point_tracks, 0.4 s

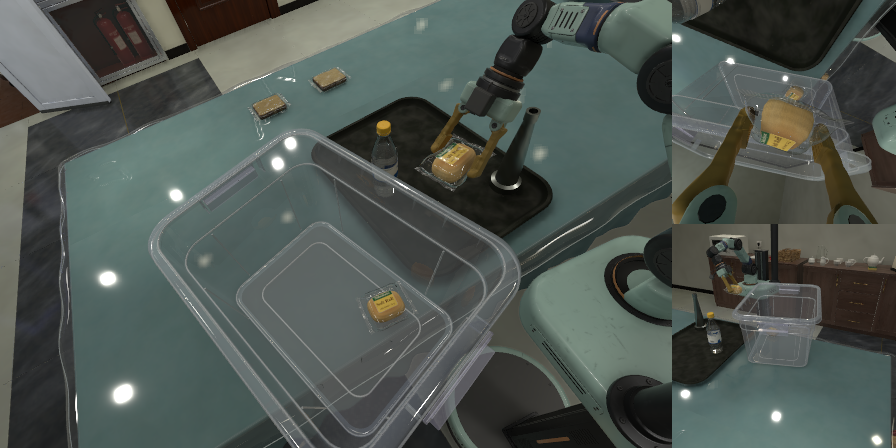R 221 -122 605, -31 75 58, 61 63 -49, 70. Camera 756, -14 -57 -81
0: (494.8, 91.5, 0.535)
1: (437.5, 143.6, 0.627)
2: (476.2, 169.6, 0.583)

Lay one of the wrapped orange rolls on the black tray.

0: (482.0, 136.8, 0.635)
1: (435.2, 173.6, 0.734)
2: (464.7, 199.4, 0.687)
